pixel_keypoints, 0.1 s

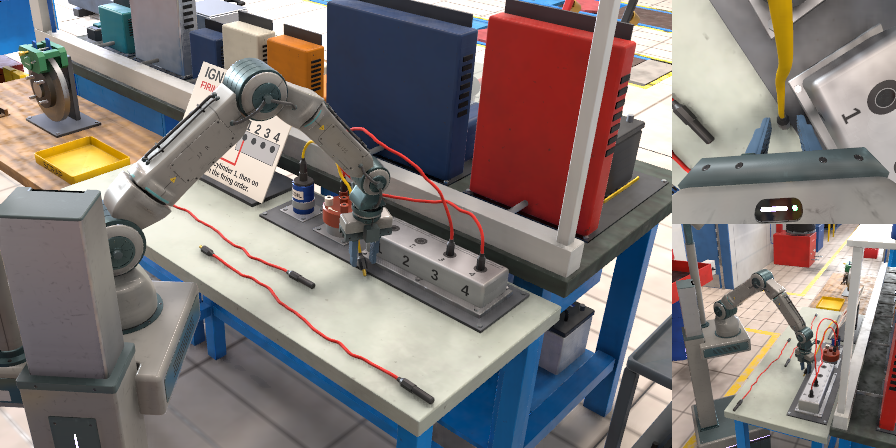R 63 80 1771, -5 83 56, 95 -15 29, 36. Base. Camera 983, 1 -87 -49

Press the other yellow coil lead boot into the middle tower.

R529489502515556502537550502 B500500500
